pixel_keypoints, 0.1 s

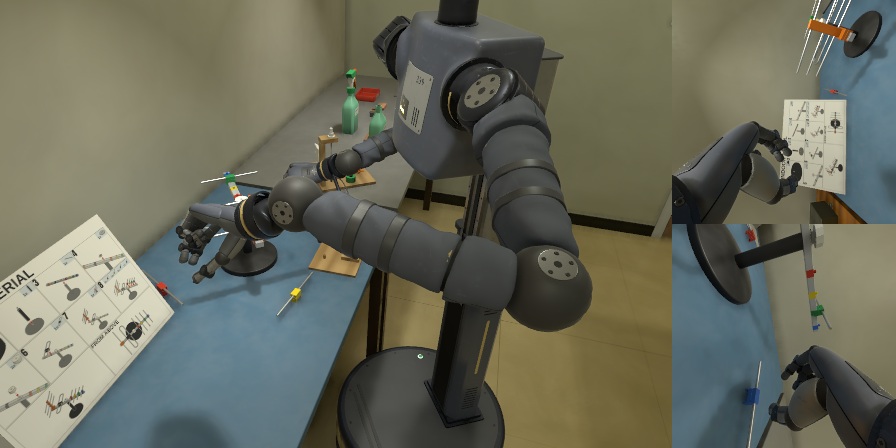R -137 -97 1444, -40 33 86, -91 -4 -41, 23, tips 15 20 124, 15 74 125, 6 43 74, -10 40 66, -21 39 59. L -217 64 730, -63 75 20, 51 59 -63, 27, tips 15 -25 124, 24 -68 125, 6 -68 125, -10 -40 66, -22 -39 60. Camera 792, 0 -84 -55

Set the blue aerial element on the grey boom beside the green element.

R468427500462452501446450499t500498500i500502500m500500502r500500500l500500500 L404472500364576498354544502t500500500i500500500r500500499l500500500
